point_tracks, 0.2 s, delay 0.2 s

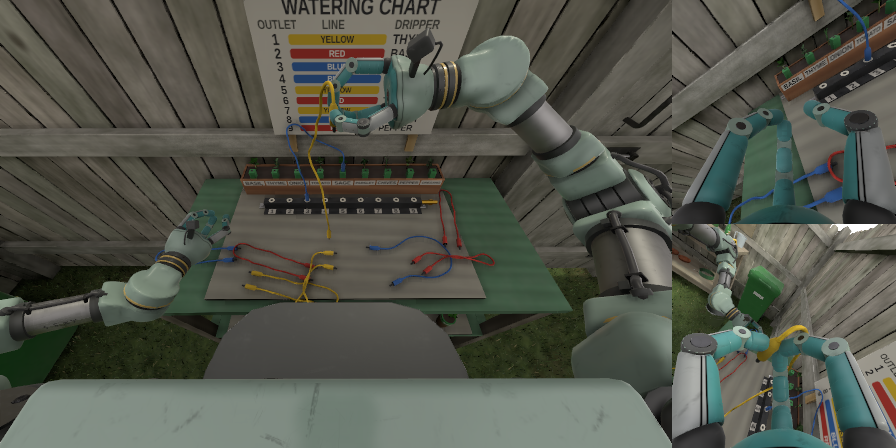R -10 -182 346, -99 12 11, -5 -86 51, 8, tips 0 -26 132, 4 -1 133, -5 -3 133. L -333 -17 606, 9 -64 76, 100 7 -6, 17, tips 0 34 146, 8 -5 147, -6 -3 146. Base. Head 0 53. Camera 636, 0 -60 -80
0: (407.5, 91.7, 0.334)
1: (328.5, 110.9, 0.339)
2: (328.0, 100.2, 0.354)
3: (0.000, -0.026, 0.132)
4: (0.004, -0.001, 0.133)
5: (-0.005, -0.003, 0.133)
10: (185.1, 249.3, 0.515)
11: (218.6, 217.4, 0.605)
12: (205.2, 216.4, 0.607)
13: (0.000, 0.034, 0.146)
14: (0.008, -0.005, 0.147)
15: (-0.006, -0.003, 0.146)
base: (0.000, 0.000, 0.000)
head: (-0.002, 0.921)

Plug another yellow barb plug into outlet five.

0: (407.5, 91.6, 0.334)
1: (328.6, 113.5, 0.336)
2: (327.8, 97.8, 0.357)
3: (0.000, -0.018, 0.129)
4: (-0.017, -0.010, 0.113)
5: (0.016, -0.009, 0.114)
10: (185.1, 249.3, 0.515)
11: (218.4, 217.4, 0.605)
12: (205.3, 216.4, 0.607)
14: (0.007, -0.005, 0.147)
head: (0.000, 0.920)
